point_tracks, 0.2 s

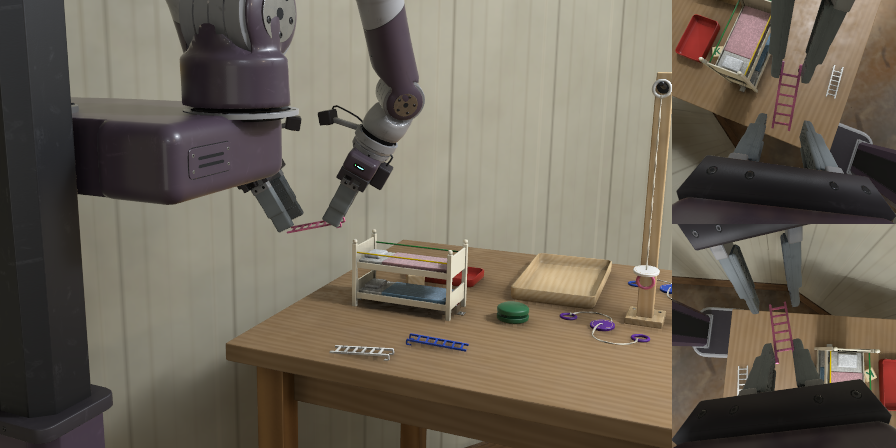R 0 -18 1365, -44 80 42, 24 -34 91, 27. L -79 -12 1385, 49 85 18, -24 34 -91, 48. Base. Camera 480, 0 -97 -22
0: (368.2, 151.1, 1.315)
1: (331.3, 217.1, 1.344)
2: (338.2, 207.5, 1.387)
10: (250.2, 153.2, 1.363)
11: (281.1, 222.7, 1.354)
12: (293.1, 209.2, 1.416)
base: (0.000, 0.000, 0.000)

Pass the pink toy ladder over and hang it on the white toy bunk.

0: (368.6, 151.2, 1.316)
1: (332.1, 216.5, 1.347)
2: (338.1, 208.2, 1.384)
10: (258.4, 159.8, 1.364)
11: (289.4, 229.3, 1.357)
12: (300.8, 215.0, 1.419)
